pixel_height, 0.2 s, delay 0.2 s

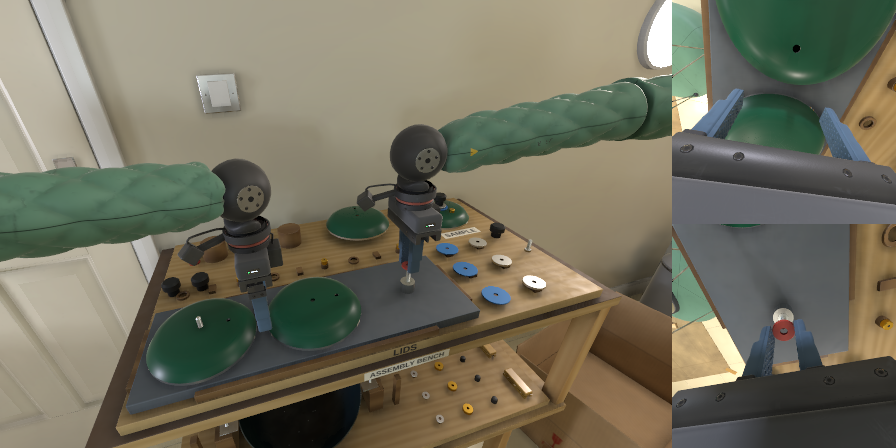R 124 346 484, 0 100 0, -27 0 96, 24. L -144 366 405, 0 100 0, -28 0 96, 90. Base. Camera 455, -2 47 88, 100 4 0

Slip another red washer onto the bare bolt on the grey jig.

R408263104500500500495 L261302089 B500500500
